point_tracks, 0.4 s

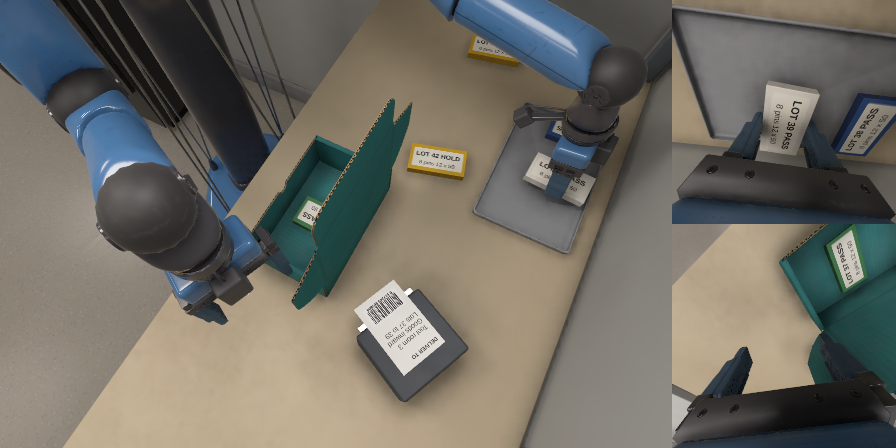R -112 84 530, 19 44 88, 80 -59 12, 94. L 394 -82 703, 21 46 86, 55 -78 28, 56. Base. Camera 679, -7 -38 -92
0: (206.2, 253.3, 0.424)
1: (213.0, 314.2, 0.523)
2: (284.4, 260.8, 0.537)
10: (583.2, 130.5, 0.600)
11: (569.6, 159.9, 0.714)
12: (552.5, 192.5, 0.693)
base: (0.000, 0.000, 0.000)

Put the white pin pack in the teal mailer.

0: (205.2, 252.7, 0.424)
1: (212.3, 313.8, 0.522)
2: (283.7, 260.4, 0.536)
10: (603.2, 106.5, 0.549)
11: (583.9, 144.9, 0.662)
12: (568.9, 174.0, 0.644)
